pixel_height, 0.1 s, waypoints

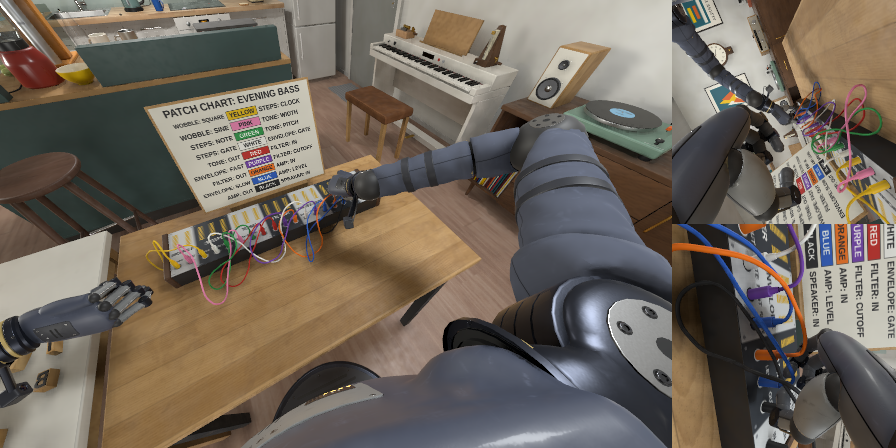R 29 523 539, 25 82 51, -89 -1 45, 6, tips 16 32 105, 18 62 107, 7 43 69, -10 41 62, -21 40 55. L -396 424 187, 11 37 92, -99 0 12, 10, tips 18 -29 107, 17 -65 108, 7 -43 74, -10 -40 66, -21 -39 59. Base. Camera 603, 0 78 63, 100 0 0

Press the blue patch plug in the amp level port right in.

R344195082500500500523t499485501i498515501m500500505r500500503l500499504 L138283178501499500499t500500500i500499500m500500499r500500500l500499499 B500500501
